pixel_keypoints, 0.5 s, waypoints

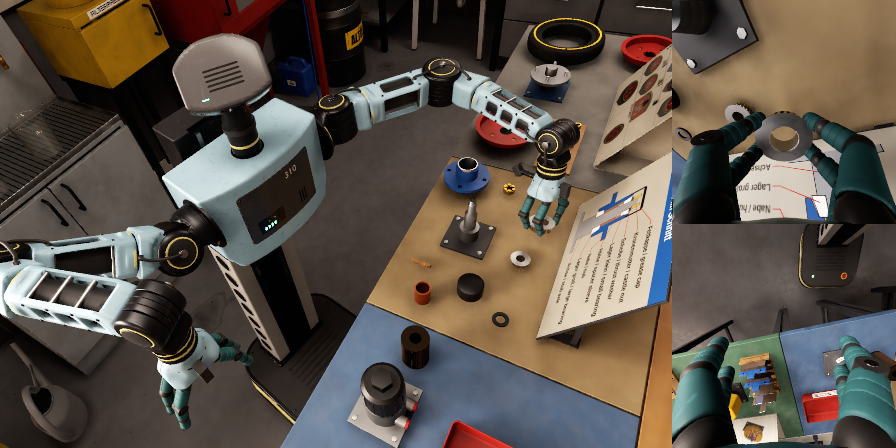R -203 256 743, 13 65 75, 66 -62 42, 112, tips 19 -66 131, 19 66 131, -19 66 131, -19 -66 131. L 489 -4 1098, 11 80 59, 80 -42 43, 37, tips 19 27 130, 19 -26 130, -19 -28 131, -19 28 131. Base. Camera 951, -13 -65 -75

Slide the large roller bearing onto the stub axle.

R346686500342783500405690500 L705417563700491512709493496t500487496i500522493m500524492r500476492 B500500500
